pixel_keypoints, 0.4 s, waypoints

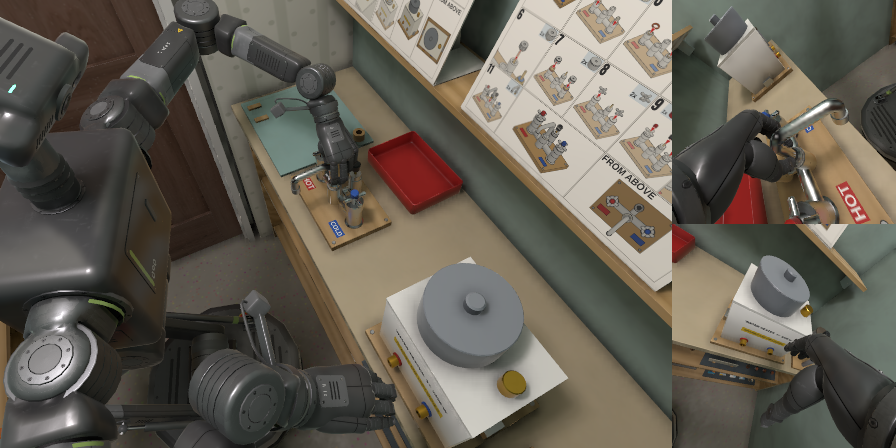R 8 246 556, 2 57 82, 99 -15 8, 96, tips 15 -12 123, 21 106 124, 4 106 125, -13 107 122, -28 104 102. L -7 -118 958, 2 57 82, -45 -73 52, 13, tips 16 -32 124, 23 -60 125, 6 -61 125, -10 -40 66, -22 -39 60. Base. Camera 834, -2 -57 -82

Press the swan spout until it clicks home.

R504725501465769501545746501t500500500 L496378512495428508499435515t502474489i498512495m499511495r500500497l501500497 B500500500
